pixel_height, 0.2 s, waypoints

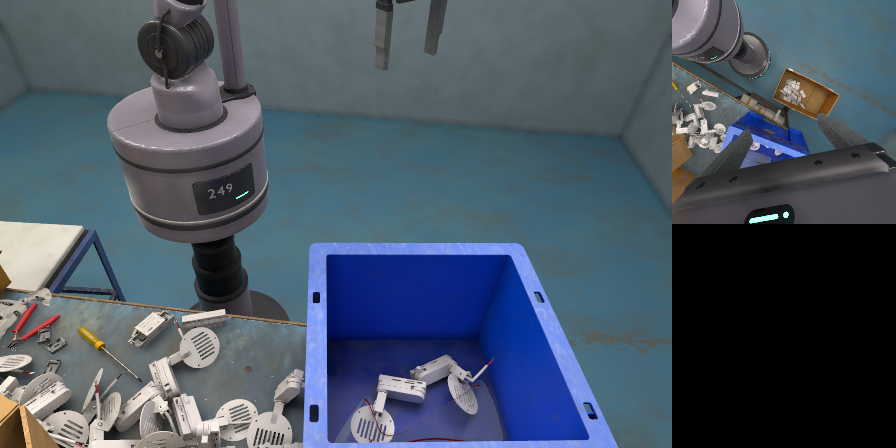R 133 305 818, 0 100 0, 79 0 61, 110. Camera 860, 1 65 76, 100 -2 0

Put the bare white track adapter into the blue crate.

R401057548500500500495
